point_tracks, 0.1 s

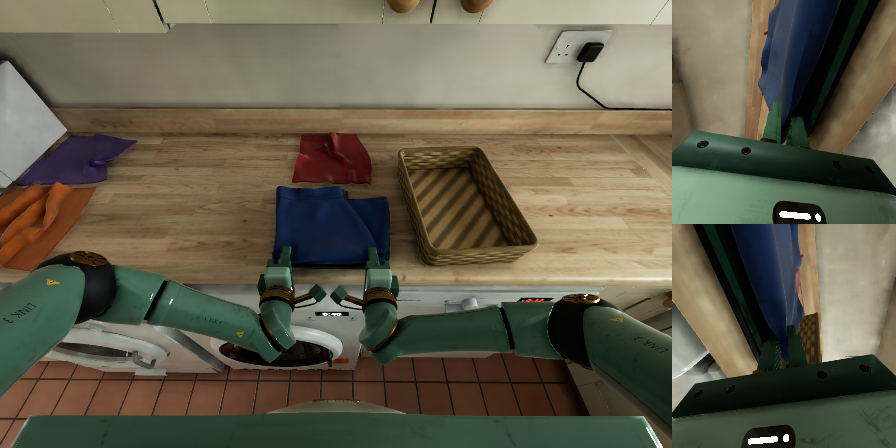R 86 74 669, 0 -62 79, 0 -79 -62, 11. L -118 71 670, -1 -61 79, 0 79 61, 8. Base. Head 0 52. Camera 1527, 0 -62 -78
0: (377.0, 295.1, 0.575)
1: (370.3, 258.6, 0.679)
2: (371.4, 249.3, 0.659)
10: (278.1, 293.4, 0.576)
11: (286.5, 257.0, 0.679)
12: (285.3, 248.4, 0.662)
base: (0.000, 0.000, 0.000)
head: (0.001, 0.902)

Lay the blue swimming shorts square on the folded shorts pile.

0: (376.8, 294.7, 0.574)
1: (370.2, 260.1, 0.682)
2: (371.4, 247.6, 0.657)
10: (278.1, 293.2, 0.575)
11: (286.7, 258.2, 0.682)
12: (285.0, 246.7, 0.658)
